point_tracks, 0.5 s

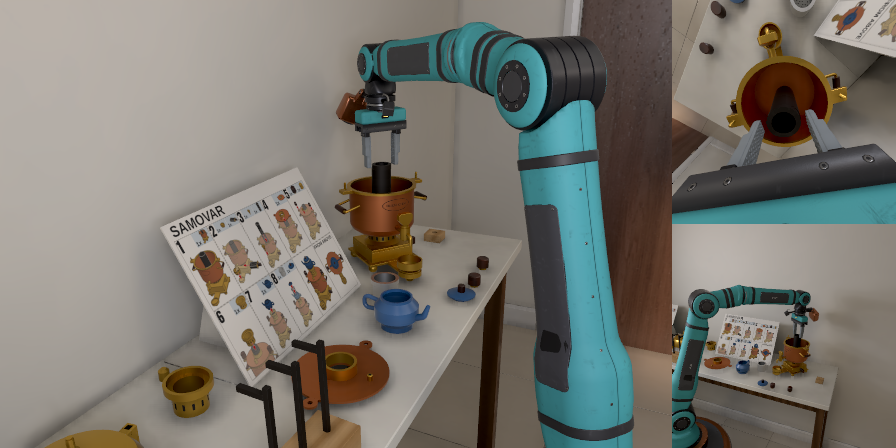R 107 -149 1339, 4 94 33, -93 16 -33, 59. Camera 564, -4 -94 -33
0: (379.4, 108.5, 1.300)
1: (395.3, 157.8, 1.352)
2: (365.1, 161.8, 1.326)

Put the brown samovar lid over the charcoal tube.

0: (372.7, 108.6, 1.204)
1: (389.4, 161.0, 1.262)
2: (358.2, 166.7, 1.225)
